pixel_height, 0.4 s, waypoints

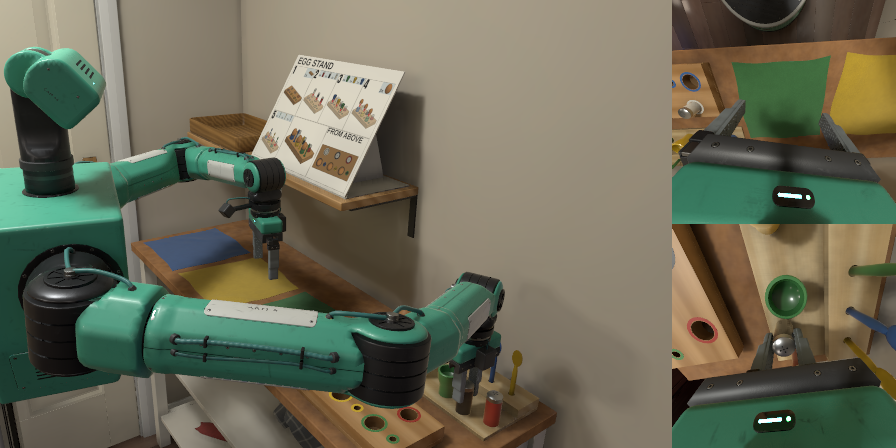R 270 688 931, 0 100 0, 81 0 58, 29. L -143 562 1217, 0 100 0, -39 0 92, 110. Base. Camera 741, 1 35 93, 100 -3 0

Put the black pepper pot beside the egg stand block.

R463366106500500500494 L264262178
